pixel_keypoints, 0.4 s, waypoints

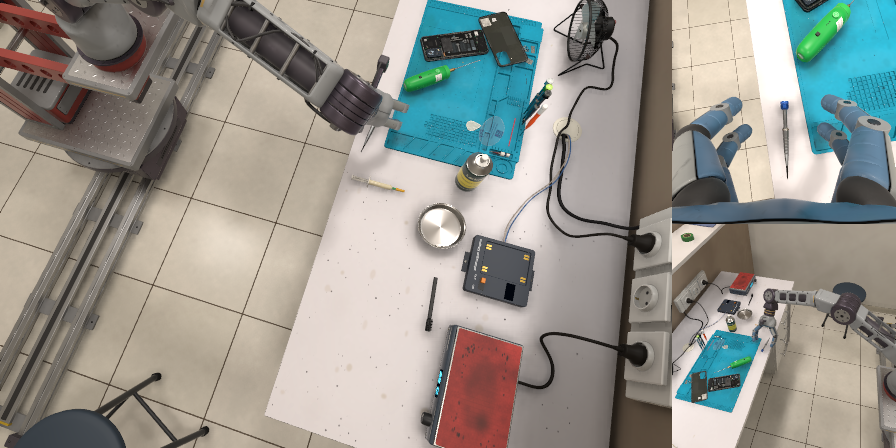R 91 -259 817, 27 -27 92, 90 41 -15, 88, tips 18 -54 147, 18 49 147, -18 49 147, -18 -49 147. Base. Camera 773, -3 -29 -96

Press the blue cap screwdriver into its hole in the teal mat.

R538293493525311501557330506t500513496i500482484m500482484r500518484
